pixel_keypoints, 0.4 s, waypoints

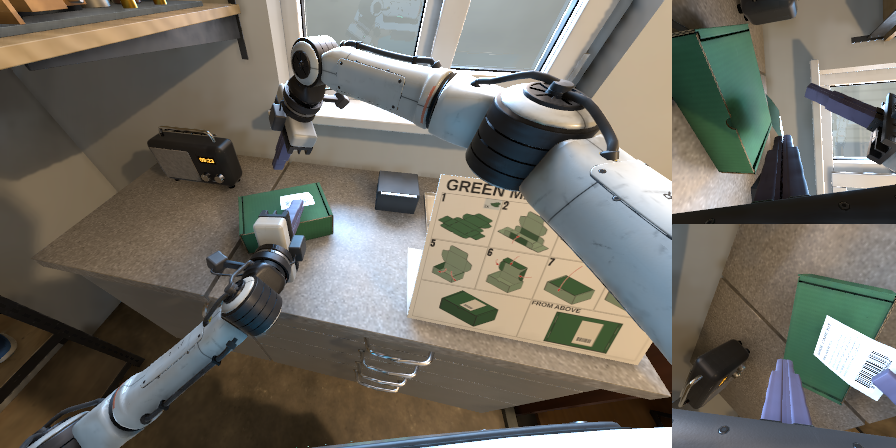R -140 -147 570, -43 40 81, 28 91 -30, 0. L -87 -40 526, 10 -58 81, -4 -81 -58, 0. Base. Head -5 47. Camera 503, 0 -68 -73

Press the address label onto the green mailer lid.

R456365539442410532444420533 L439512576452462567452470559 B500500500
